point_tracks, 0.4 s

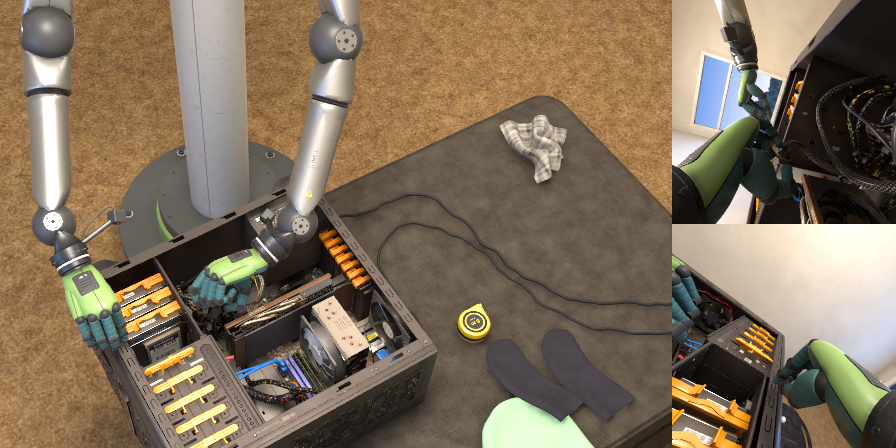R -374 195 1711, 20 82 53, 49 39 -78, 0, tips 11 46 121, 22 48 125, 3 54 126, -13 51 122, -27 53 110. L -218 161 1800, -25 93 25, 90 13 42, 15, tips 17 -26 106, 17 -68 108, 6 -44 75, -10 -41 66, -22 -39 60. Camera 2211, 5 -57 -82
0: (94.5, 281.3, 1.646)
1: (115.9, 333.6, 1.718)
2: (119.6, 339.1, 1.703)
3: (0.011, 0.046, 0.121)
4: (0.022, 0.048, 0.125)
5: (0.003, 0.054, 0.126)
6: (-0.013, 0.051, 0.122)
7: (-0.027, 0.053, 0.110)
10: (229.7, 250.4, 1.770)
11: (223.8, 312.7, 1.808)
12: (205.3, 310.9, 1.793)
13: (0.017, -0.026, 0.106)
14: (0.017, -0.068, 0.108)
15: (0.006, -0.044, 0.075)
16: (-0.010, -0.041, 0.066)
17: (-0.022, -0.039, 0.060)

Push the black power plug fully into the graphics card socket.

0: (94.4, 281.3, 1.646)
1: (115.8, 333.5, 1.718)
2: (119.5, 339.1, 1.703)
3: (0.012, 0.046, 0.121)
5: (0.004, 0.051, 0.125)
7: (-0.027, 0.053, 0.109)
10: (229.6, 250.3, 1.770)
11: (221.7, 312.5, 1.806)
12: (207.0, 311.0, 1.794)
13: (0.017, -0.031, 0.106)
14: (0.017, -0.062, 0.108)
17: (-0.021, -0.039, 0.060)
